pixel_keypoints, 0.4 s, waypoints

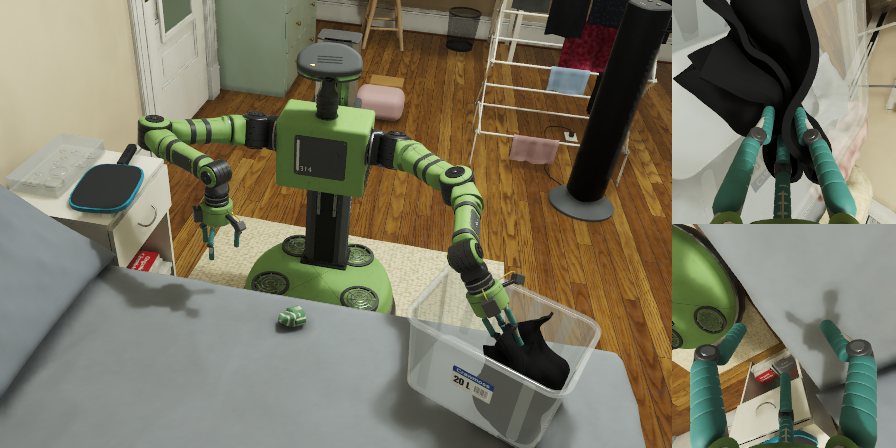R -326 66 1702, -8 86 51, -16 50 -85, 90. L 397 268 1396, 48 86 15, 69 -27 -67, 26. Camera 1222, 6 -81 -58

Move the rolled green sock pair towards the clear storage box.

R381478500 L634599519651665541635662534
